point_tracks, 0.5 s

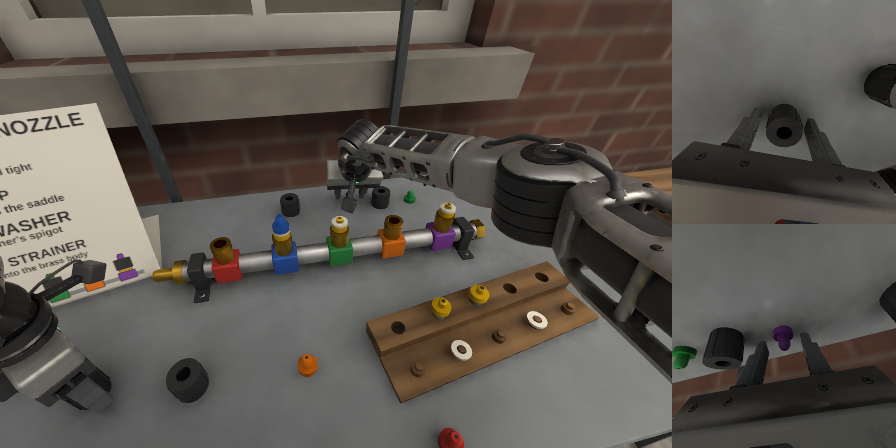R 32 -73 699, -4 31 95, -100 5 -6, 45. L -323 209 381, 0 76 65, 85 34 -40, 60. Base. Camera 1247, 0 -76 -65
0: (353.8, 167.6, 0.585)
1: (362.4, 191.6, 0.701)
2: (334.9, 192.8, 0.697)
10: (20.4, 337.7, 0.303)
11: (101.4, 403.0, 0.365)
12: (69.3, 368.1, 0.397)
base: (0.000, 0.000, 0.000)

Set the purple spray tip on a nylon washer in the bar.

0: (354.0, 168.1, 0.586)
1: (355.5, 192.3, 0.701)
2: (342.3, 192.9, 0.699)
10: (20.3, 337.7, 0.303)
11: (101.3, 403.0, 0.365)
12: (69.3, 368.2, 0.397)
